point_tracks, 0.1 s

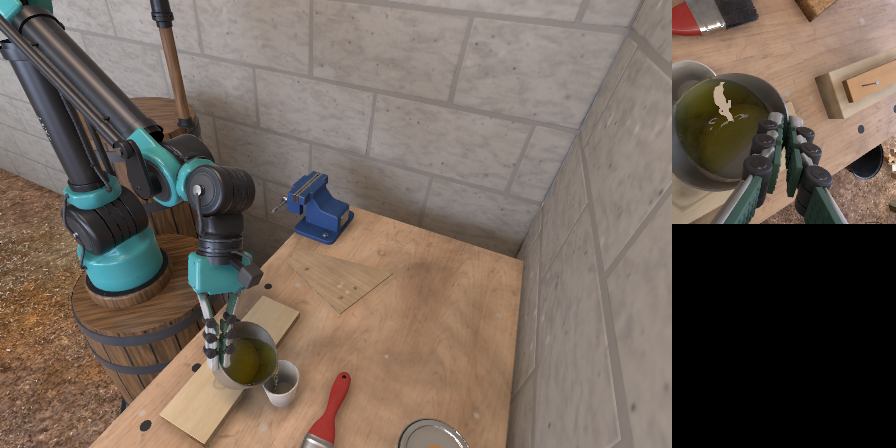R -182 204 549, -5 99 11, -81 2 -58, 4. Camera 659, 5 -79 -62
0: (219.3, 278.8, 0.536)
1: (225.5, 352.3, 0.556)
2: (210.2, 355.9, 0.542)

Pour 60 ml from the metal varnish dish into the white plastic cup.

0: (222.2, 278.7, 0.536)
1: (225.3, 352.5, 0.554)
2: (212.2, 355.4, 0.542)
